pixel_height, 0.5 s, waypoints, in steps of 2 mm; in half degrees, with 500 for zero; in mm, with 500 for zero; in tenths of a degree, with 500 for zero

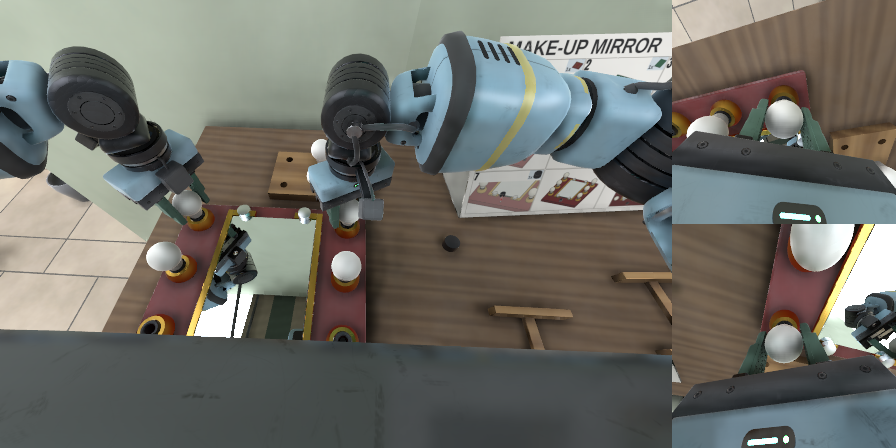R 21 368 246, 0 100 0, -90 0 -43, 44. L -258 367 262, 0 100 0, 50 0 87, 44. Base. Camera 1239, 0 85 52, 100 0 0

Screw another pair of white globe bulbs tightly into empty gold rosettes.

R348214435500626500497 L190206436500620500497 B500500500
